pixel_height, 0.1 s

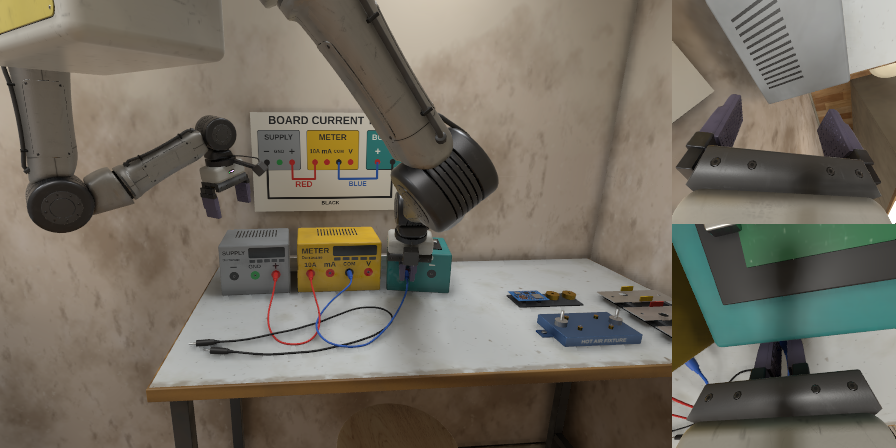R 166 342 847, 3 95 31, 100 0 -9, 11. L -258 199 923, 7 98 17, -48 18 -86, 94. Base. Camera 402, 0 26 97, 100 0 0

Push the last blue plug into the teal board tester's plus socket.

R406267065507499499489 L229203204500500500500
